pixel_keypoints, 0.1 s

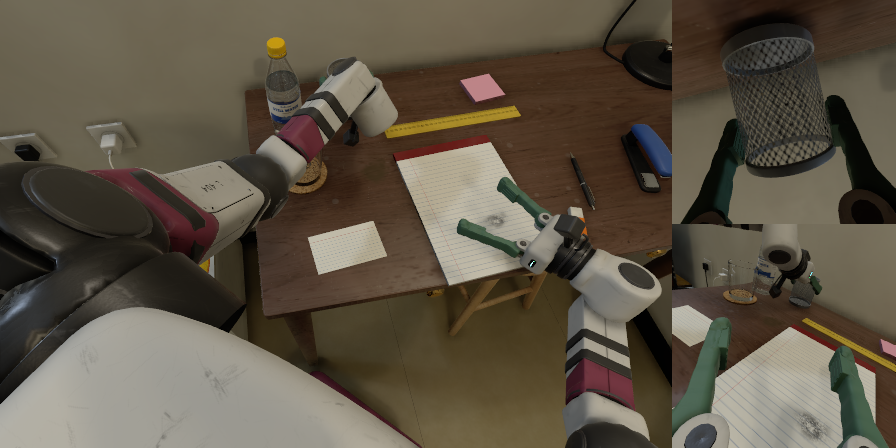R 242 -28 598, -70 -56 45, 71 -61 35, 100. L 23 -297 775, -17 -54 82, -98 17 -9, 80. Camera 604, 0 -50 -87

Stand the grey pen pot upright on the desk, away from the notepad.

R719538499626506499668441500 L523315509489296508530288507
